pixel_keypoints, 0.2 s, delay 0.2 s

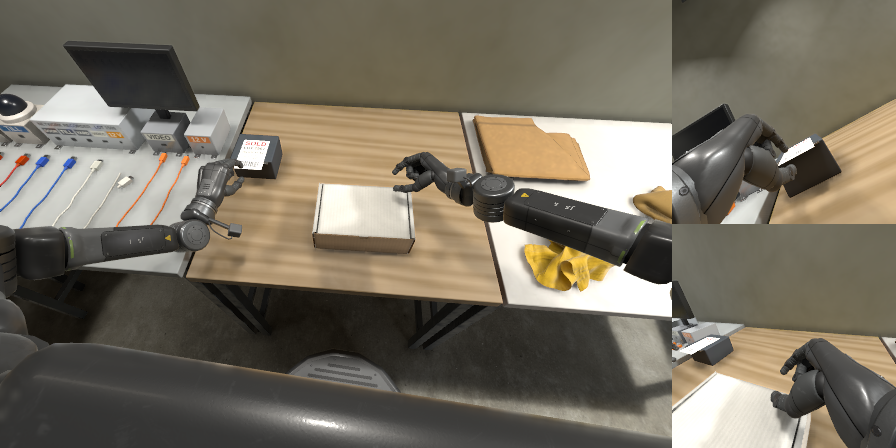R 151 -109 699, -72 21 66, 2 -94 33, 16, tips 15 25 124, 15 69 125, 6 43 74, -10 40 66, -21 39 60. L -254 -135 755, 24 -34 91, -6 93 36, 11, tips 15 -29 124, 15 -65 125, 7 -43 75, -10 -41 66, -21 -39 60. Base. Head 8 57. Camera 1448, 0 -54 -84

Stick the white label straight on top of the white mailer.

R608406500561440501560424498t500500500i500500500m500500500r500500500l500500500 L380432519407425514406412518t500499500i500500500m500500500r500500500l500500500 B500500500 E501499
